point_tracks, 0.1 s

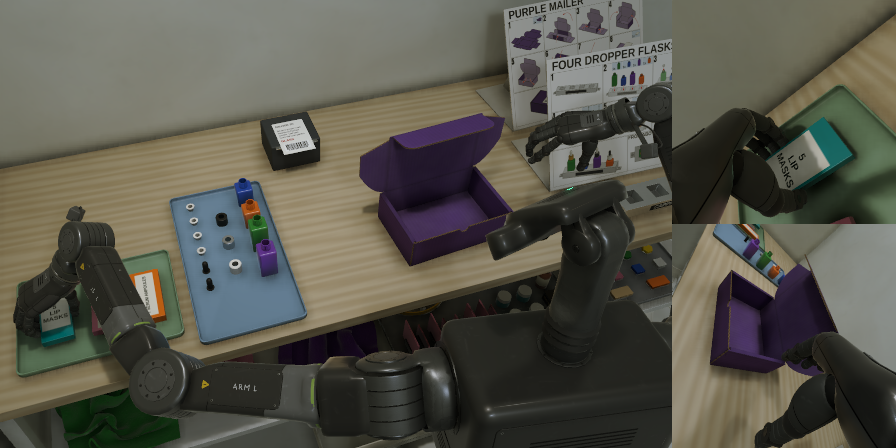R 454 -130 1311, -17 52 84, -98 -19 -8, 92, tips 15 -8 124, 21 97 127, 4 101 125, -12 101 121, -28 101 104. L -535 174 1203, -4 69 73, 95 -20 25, 52, tips 16 -10 125, 21 -77 125, 4 -76 125, -13 -76 121, -27 -73 109. Base. Camera 1838, 2 -68 -73
0: (584.7, 122.2, 1.210)
1: (581.1, 165.4, 1.315)
2: (529.7, 154.6, 1.306)
3: (0.015, -0.008, 0.124)
4: (0.021, 0.097, 0.127)
5: (0.004, 0.101, 0.125)
6: (-0.012, 0.101, 0.121)
7: (-0.028, 0.101, 0.104)
10: (33.1, 275.4, 1.116)
11: (72.0, 310.8, 1.212)
12: (31.9, 319.7, 1.194)
13: (0.016, -0.010, 0.125)
14: (0.021, -0.077, 0.125)
15: (0.004, -0.076, 0.125)
16: (-0.013, -0.076, 0.121)
17: (-0.027, -0.073, 0.109)
base: (0.000, 0.000, 0.000)

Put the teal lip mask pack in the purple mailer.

0: (585.0, 122.2, 1.210)
1: (581.4, 165.5, 1.315)
2: (529.9, 154.6, 1.306)
4: (0.021, 0.102, 0.125)
10: (27.4, 264.7, 1.093)
11: (63.0, 302.7, 1.187)
12: (31.0, 309.6, 1.173)
13: (0.018, -0.050, 0.115)
14: (0.021, -0.054, 0.120)
15: (0.005, -0.063, 0.122)
16: (-0.013, -0.071, 0.121)
17: (-0.027, -0.072, 0.109)
